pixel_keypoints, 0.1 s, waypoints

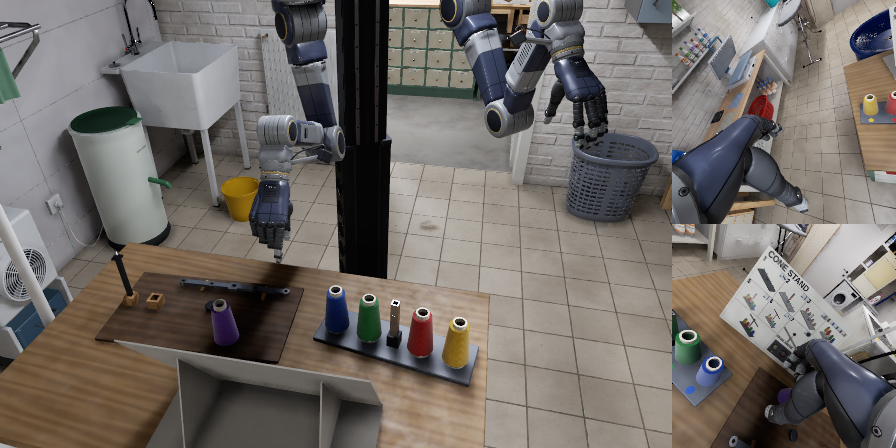R -112 47 1083, 4 82 57, -13 57 -81, 42, tips 15 6 125, 15 82 126, 6 44 75, -10 40 66, -21 39 59. L 463 -190 1052, 3 82 57, -26 -54 80, 96, tips 15 12 123, 21 -106 124, 4 -106 125, -13 -107 122, -28 -104 102. Base. Camera 1756, -4 -82 -57

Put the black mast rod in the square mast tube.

R370456531383518521377536538t500514500i501483499m500500499r500500500l501500499 L739272500 B500500500
